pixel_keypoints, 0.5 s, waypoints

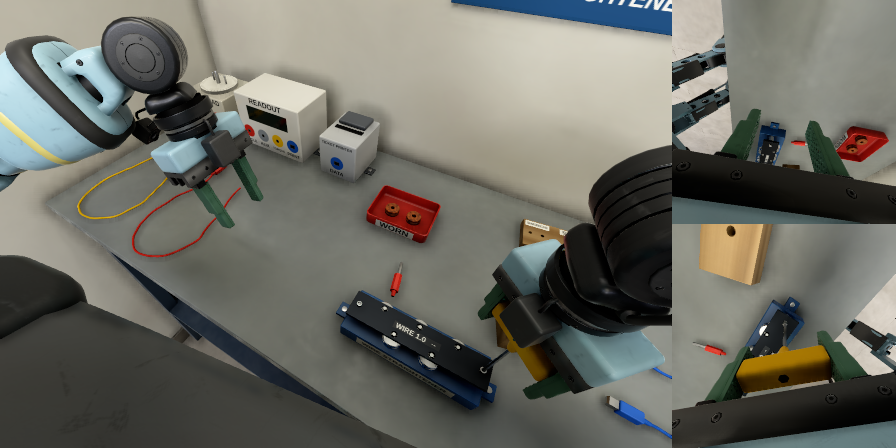R 193 134 332, 0 64 77, 26 74 -62, 75. L -143 -27 453, 28 75 60, 51 -65 56, 54. Base. Camera 484, 0 -65 -76

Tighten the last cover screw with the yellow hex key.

R748601477651627471709737498 L359359498420450499386495499 B500500500
